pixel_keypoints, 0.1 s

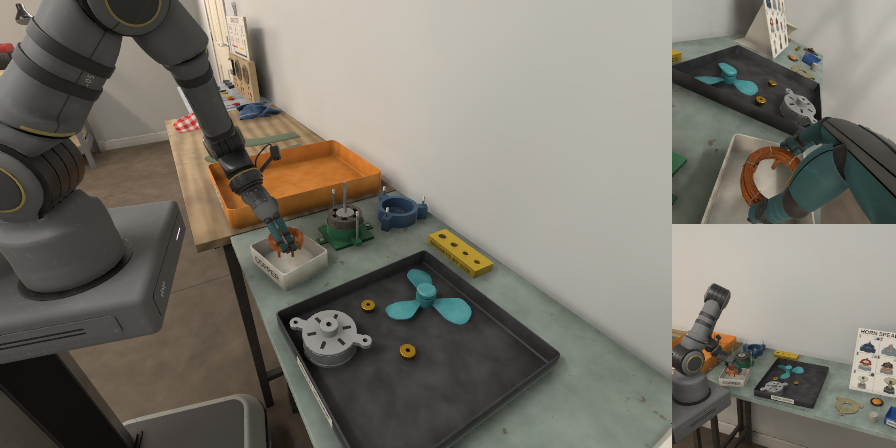R -101 23 680, 37 71 60, 32 51 -80, 64, tips 12 2 105, 17 80 107, 3 78 105. Camera 467, -3 -83 -55

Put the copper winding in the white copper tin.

R421467525447517514455546533t500510500i499499500m501494500
